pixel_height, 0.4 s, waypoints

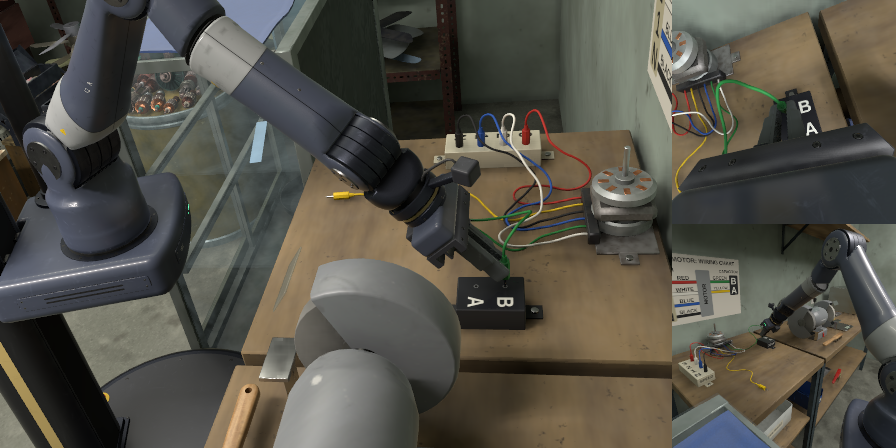R 112 577 687, 65 75 -11, -18 1 -98, 11. Camera 647, -9 57 81, 99 15 0

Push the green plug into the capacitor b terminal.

R496270060500500500489
